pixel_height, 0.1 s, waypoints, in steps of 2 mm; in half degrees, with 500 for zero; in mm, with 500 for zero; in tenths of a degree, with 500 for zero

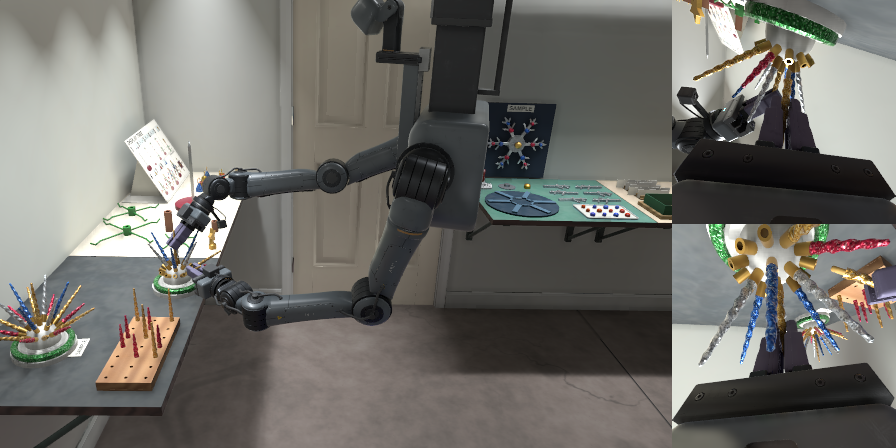R -456 690 1457, -55 69 -47, 66 0 -75, 9. L -379 728 1370, -71 1 70, -70 11 -71, 10. Base. Camera 1594, 1 39 92, 100 -3 0

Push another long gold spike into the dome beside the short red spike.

R173244451500500499491 L192270431504504505490 B500500501
